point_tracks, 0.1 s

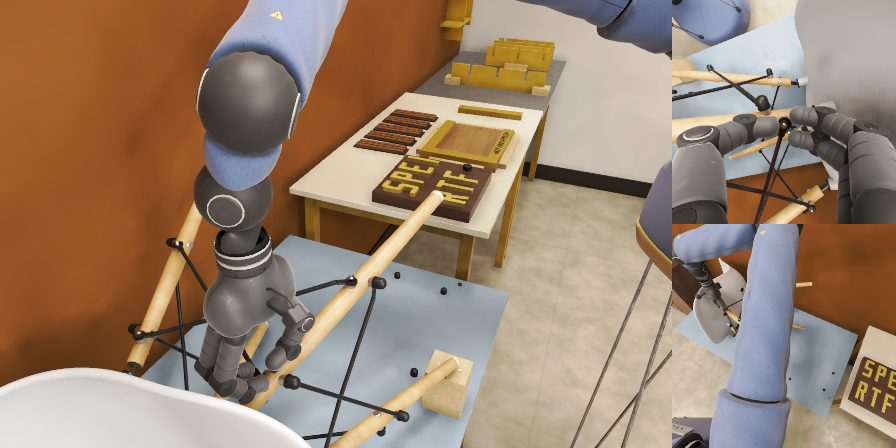R -90 189 666, 4 84 55, -73 40 -56, 10, tips 0 -17 159, 15 15 160, -15 16 160. Base. Camera 889, 0 -86 -51
0: (251.4, 301.2, 0.601)
1: (272.9, 366.7, 0.674)
2: (253.9, 379.9, 0.658)
3: (0.000, -0.017, 0.159)
4: (0.015, 0.015, 0.160)
5: (-0.015, 0.016, 0.160)
base: (0.000, 0.000, 0.000)

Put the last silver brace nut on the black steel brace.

0: (250.0, 284.6, 0.593)
1: (273.8, 351.4, 0.669)
2: (250.9, 366.9, 0.649)
3: (0.000, -0.020, 0.159)
4: (0.015, 0.018, 0.160)
5: (-0.015, 0.018, 0.160)
